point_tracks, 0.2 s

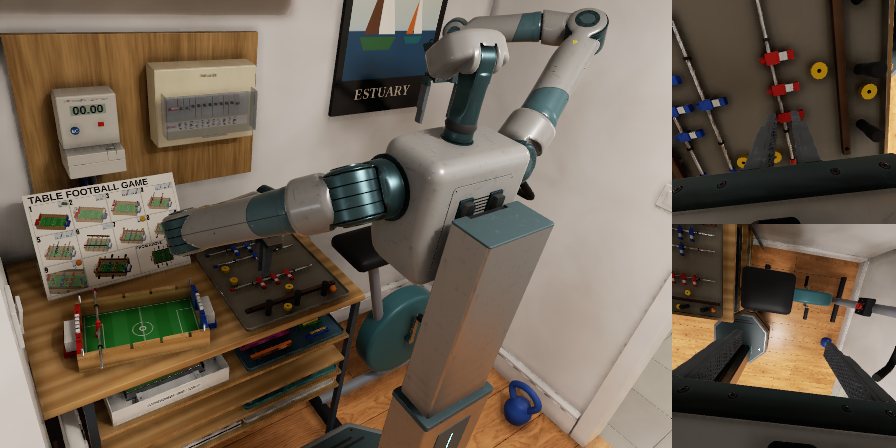R 313 -340 1598, -14 84 53, 81 -21 54, 128. L -230 145 1602, -13 84 53, 52 52 -68, 22. Base. Camera 1903, 14 -83 -53
0: (443.3, 77.9, 1.534)
1: (416.9, 117.8, 1.558)
2: (449.9, 113.2, 1.638)
10: (264.7, 237.6, 1.538)
11: (265.3, 272.6, 1.588)
12: (259.7, 264.9, 1.616)
base: (0.000, 0.000, 0.000)

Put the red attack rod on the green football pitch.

0: (443.4, 78.0, 1.534)
1: (417.0, 117.9, 1.558)
2: (450.0, 113.2, 1.638)
10: (269.2, 239.9, 1.551)
11: (270.0, 274.2, 1.603)
12: (263.7, 266.7, 1.630)
